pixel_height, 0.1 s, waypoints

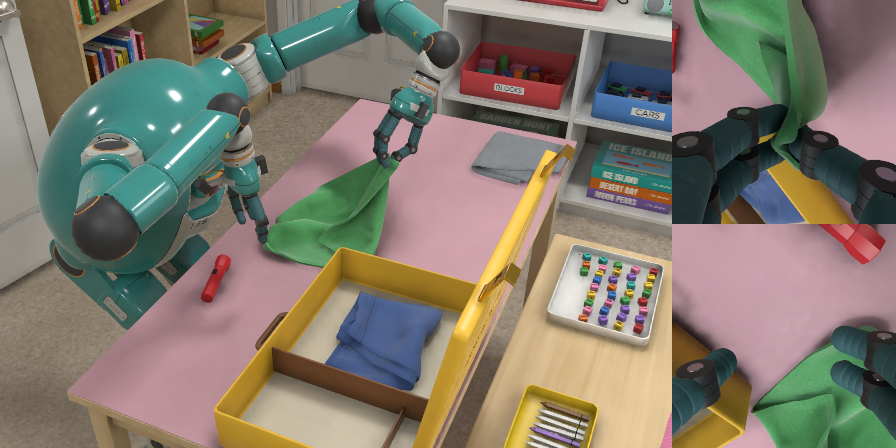R -162 831 1179, 11 99 5, -45 1 89, 56, tips 0 -37 145, 12 36 146, -12 36 146. L 91 797 1353, -44 84 -32, 82 52 25, 0, tips 0 7 146, 12 -4 147, -12 -4 147. Base. Camera 978, -1 58 82, 100 1 0

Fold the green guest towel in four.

R269222145504498491501t500500500i500500500m500500500 L396146205497503496500t500465476i500526483m500529482 B500500500
